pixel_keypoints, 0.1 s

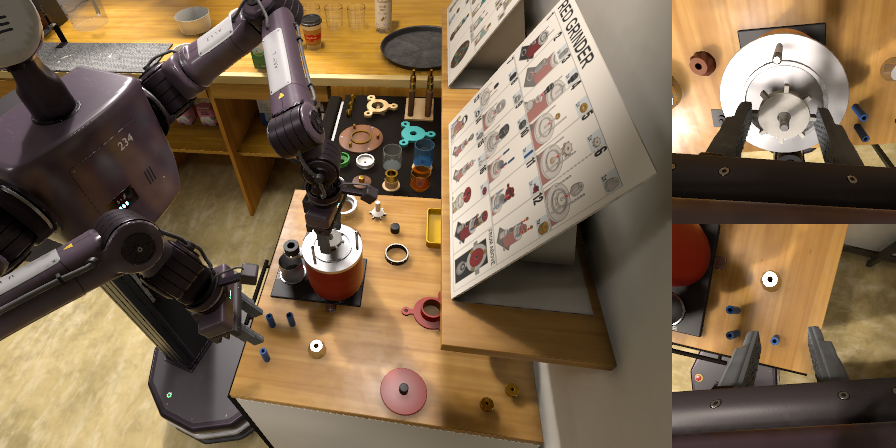R -142 177 728, 42 55 72, 14 75 -65, 43. L -11 26 883, 7 64 76, -33 74 -59, 58. Base. Camera 856, -7 -65 -76

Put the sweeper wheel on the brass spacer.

R376606500 L489462505489538509500502502 B500500500
